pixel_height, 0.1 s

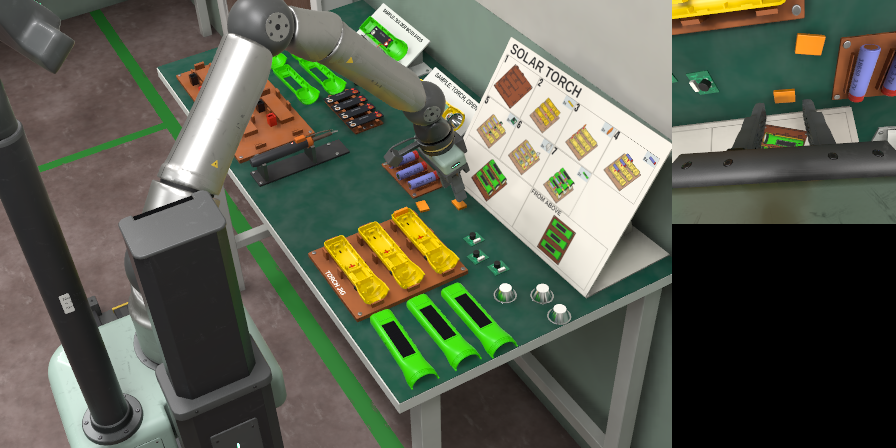R 125 1156 1398, 24 97 11, -43 1 90, 40. Camera 1206, -6 66 75, 100 9 0

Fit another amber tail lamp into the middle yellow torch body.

R452188046500500500500
